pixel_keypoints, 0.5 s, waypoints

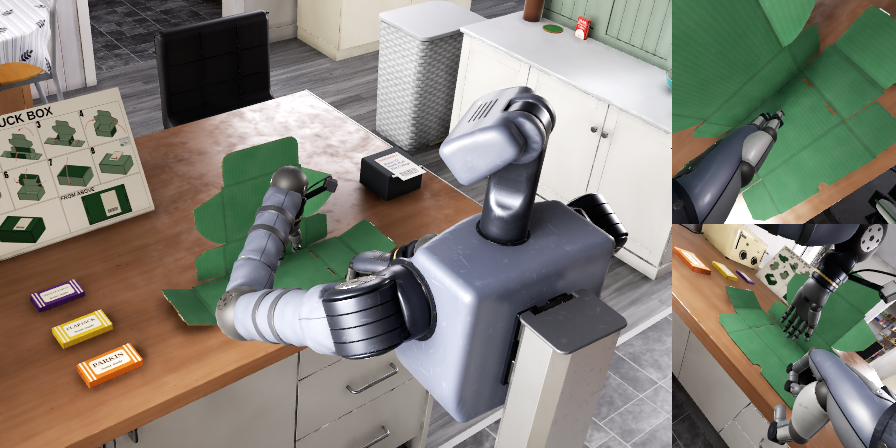R 42 151 1785, -27 74 61, -79 -53 30, 6, tips 16 19 106, 19 36 72, 6 44 74, -10 40 66, -21 39 59. L -82 108 1808, 25 96 12, 50 -3 -86, 29, tips 55 -104 74, 27 -143 96, 4 -153 102, -18 -145 97, -40 -123 85. Base. Camera 2129, 6 -82 -57

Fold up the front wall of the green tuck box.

R535570502523636502511623503t501500500i501505492m500500499r500500500l500500500 L444511508467591504455593507t500500501m500500500r500499499l500501500 B500500500
